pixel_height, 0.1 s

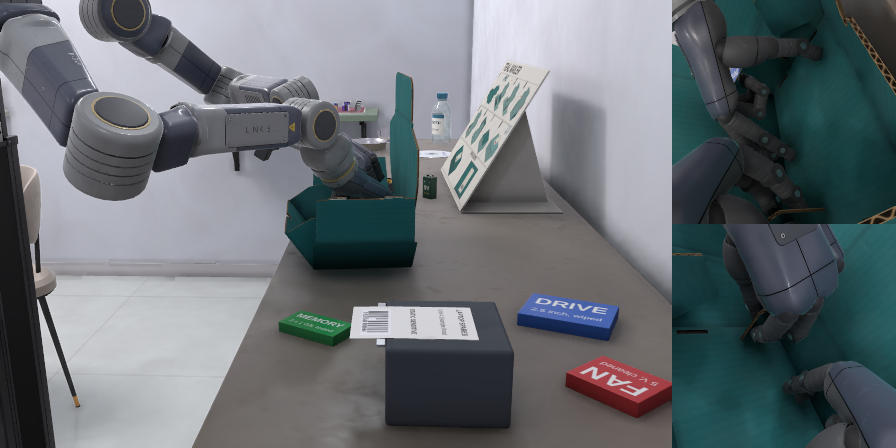R 31 326 1097, 0 100 5, 73 -3 68, 96, tips 16 -11 122, 23 106 124, 6 106 125, -10 40 66, -22 39 60. L 51 304 1213, 47 87 17, -35 1 94, 0, tips 16 -39 124, 28 -51 124, 6 -52 124, -11 -43 56, -22 -42 51. Base. Camera 342, 0 26 97, 100 1 0

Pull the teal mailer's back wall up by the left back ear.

R355251001499500503491t503502500i500500500m501495502r500500500l500500500 L367213032500500501500t505475488i493510495m499508497r500500500l501501500 B500500500
